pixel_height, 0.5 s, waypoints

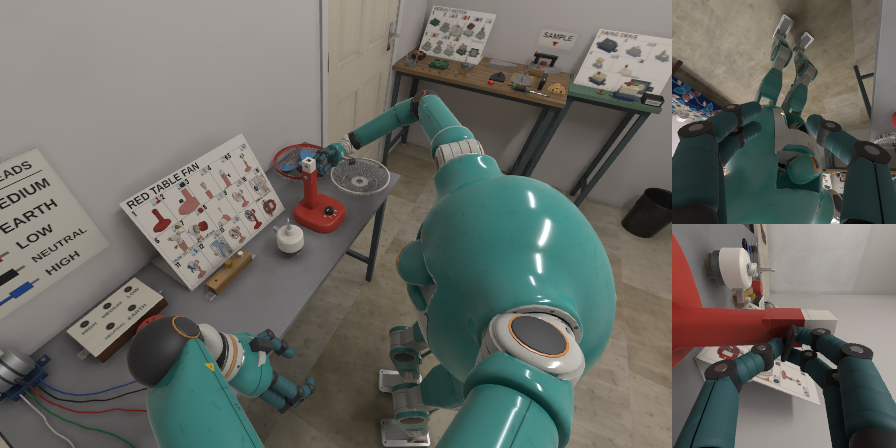R -57 626 872, -61 -1 -80, 6 -100 -3, 0, tips 0 -7 143, 12 15 145, -12 5 146. L -56 539 190, 52 83 21, -46 6 88, 46, tips 0 32 145, 12 -31 147, -12 -31 147. Base. Camera 796, 2 71 70, 100 -2 0

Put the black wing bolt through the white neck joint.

R314169167484500471499t500510495i500492497m500489495 L293369257500500500501t500501500i500499500m500499500 B500500500
